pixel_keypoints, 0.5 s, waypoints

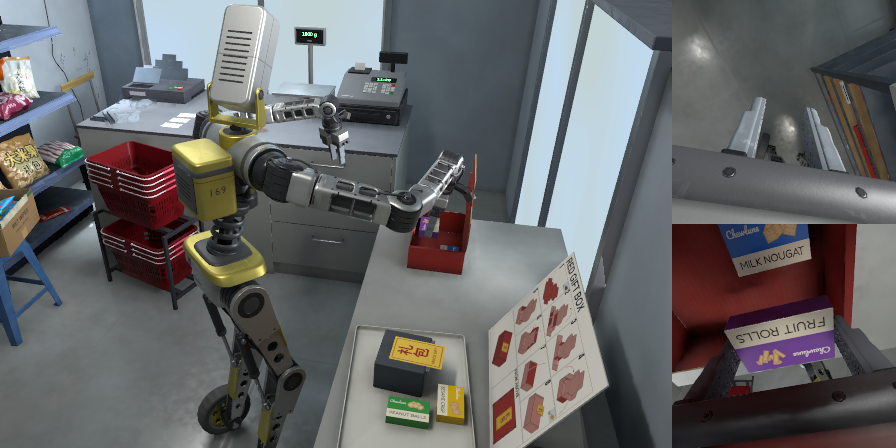R 280 4 1682, -18 84 51, -21 48 -85, 86. L 6 -238 2046, 14 78 61, 64 40 -66, 36. Base. Camera 1801, 1 -87 -49

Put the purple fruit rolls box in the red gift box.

R601472516591511512590535518 L496357500 B500500500
